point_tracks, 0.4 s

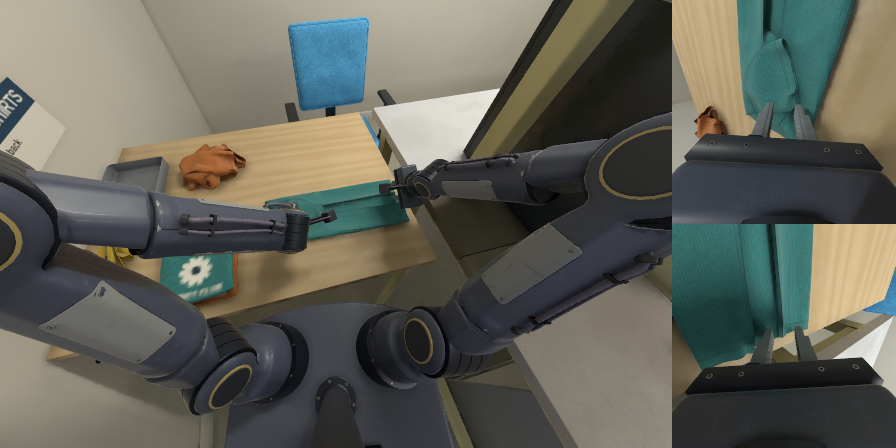R 184 -105 711, -15 -3 99, -21 -97 -7, 30. L -117 3 627, -15 -4 99, 21 98 7, 30. Base. Head -5 58. Camera 585, 0 -53 -85
0: (411.3, 185.0, 0.592)
1: (394.5, 197.8, 0.712)
2: (391.4, 182.2, 0.709)
10: (291.3, 226.3, 0.508)
11: (295.2, 232.6, 0.629)
12: (291.3, 215.3, 0.625)
base: (0.000, 0.000, 0.000)
head: (-0.086, 1.013)

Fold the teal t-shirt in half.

0: (420.7, 185.0, 0.547)
1: (401.2, 199.3, 0.667)
2: (397.7, 181.4, 0.664)
10: (291.0, 230.6, 0.463)
11: (295.5, 237.3, 0.584)
12: (291.0, 217.1, 0.580)
